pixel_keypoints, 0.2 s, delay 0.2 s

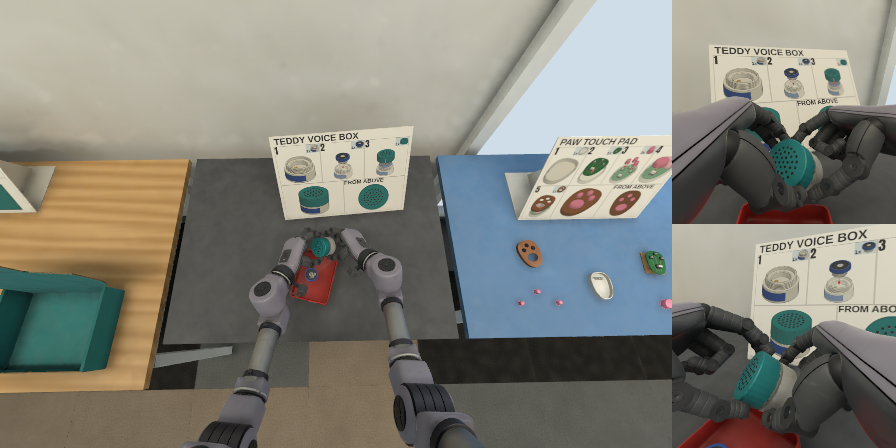R -21 67 885, -69 21 70, -8 -97 21, 33, tips 15 13 124, 23 78 126, 5 45 63, -12 43 56, -28 40 51. L -51 70 860, 62 -4 78, 11 99 -4, 52, tips 15 -13 124, 23 -80 125, 5 -80 125, -11 -40 64, -27 -37 58. Base. Camera 933, 0 -36 -93

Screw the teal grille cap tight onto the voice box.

R521517501493539502492521499t506537490i497465488m500500500r500500500l500500500 L453540499482547505483520495t501482498i499510499m500510498r500500495l500500497 B500500500
